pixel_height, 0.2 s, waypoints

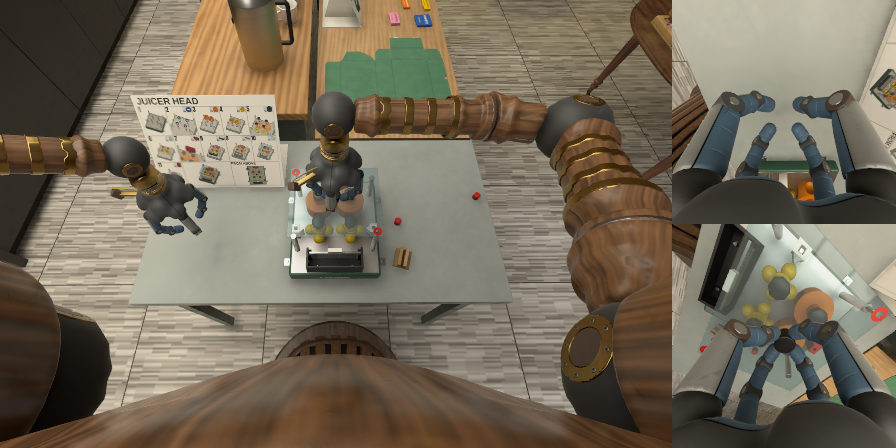R -2 689 419, 0 100 1, 15 -1 99, 24, tips 0 -20 177, 22 0 178, 0 23 178, -21 0 179. L -416 763 379, 0 100 0, -70 0 71, 42, tips 0 31 178, 31 0 179, 0 -31 179, -31 0 179. Base. Head 0 64. Camera 891, 0 90 44, 100 0 0

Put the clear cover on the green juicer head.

R334195197500500500485t500534475i451500458m500450458r550501456 L188220128500500500500t500499500i500500500m500500500r500500500 B500500500
